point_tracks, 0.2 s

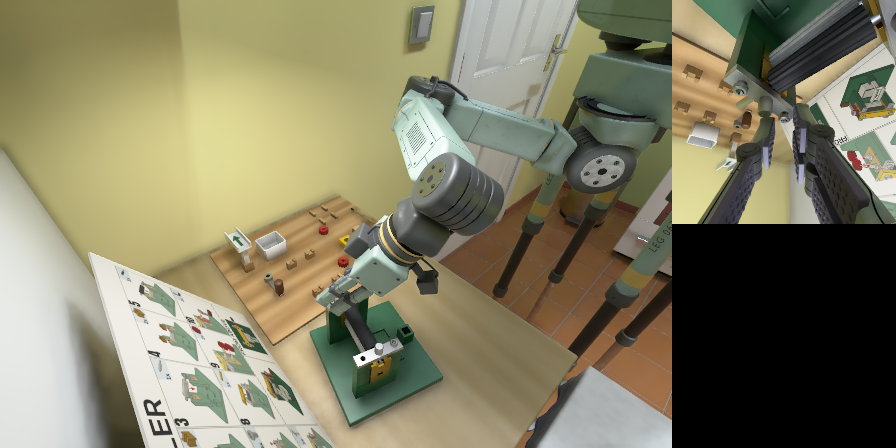R 0 109 495, -51 57 64, -28 60 -75, 16. Base. Camera 532, -1 -78 -62
0: (382.2, 254.4, 0.418)
1: (338.1, 285.1, 0.509)
2: (331.6, 302.8, 0.482)
base: (0.000, 0.000, 0.000)

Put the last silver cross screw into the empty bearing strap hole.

0: (384.3, 236.7, 0.409)
1: (340.1, 271.7, 0.500)
2: (333.4, 288.9, 0.473)
